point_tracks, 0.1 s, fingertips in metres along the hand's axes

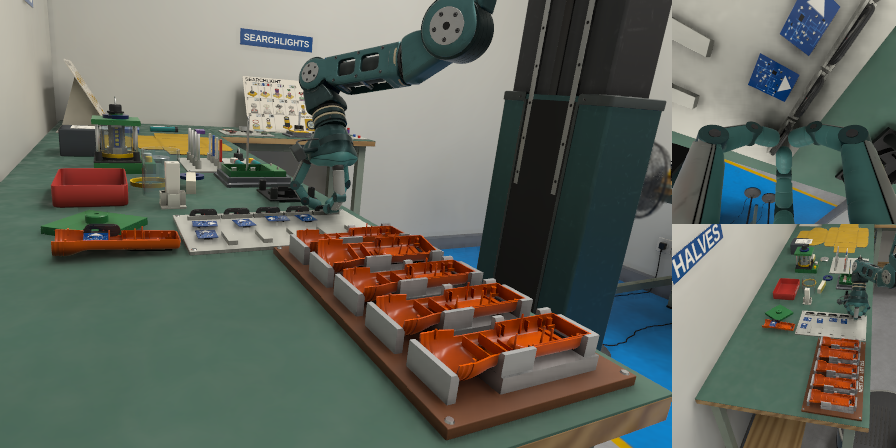R -22 -25 896, -10 94 33, -40 -34 85, 13, tips 0 -15 137, 13 7 136, -13 7 137. Base. Camera 225, 8 -96 -27
0: (329.5, 146.3, 0.856)
1: (326.8, 212.3, 0.882)
2: (320.1, 206.7, 0.909)
3 thumb: (0.000, -0.015, 0.137)
4 index: (0.013, 0.007, 0.136)
5 middle: (-0.013, 0.007, 0.137)
base: (0.000, 0.000, 0.000)

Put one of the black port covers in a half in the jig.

0: (330.0, 147.2, 0.857)
1: (326.8, 213.2, 0.882)
2: (320.1, 207.6, 0.910)
4 index: (0.013, 0.008, 0.137)
5 middle: (-0.013, 0.008, 0.137)
